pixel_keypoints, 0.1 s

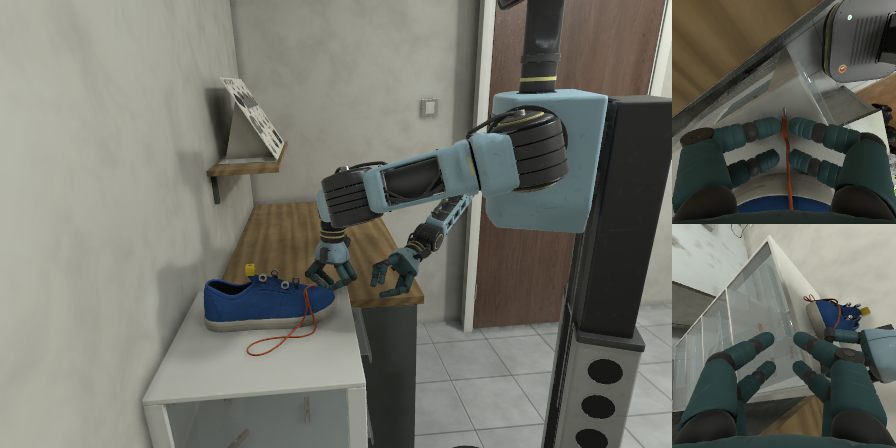R 119 159 1032, -64 55 -54, -63 -78 -5, 19, tips 19 -18 131, 19 18 131, -19 18 131, -19 -18 131. L -13 171 1044, -2 98 21, 87 12 -47, 6, tips 19 11 109, 19 -11 109, -19 -12 109, -19 12 109. Base. Camera 500, -5 -94 -33

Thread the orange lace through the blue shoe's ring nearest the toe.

R571550500t500500500i500499500m500499500r500501500 L495531500501600498489596502t500504500i500495500m500495500r500505500 B500500500
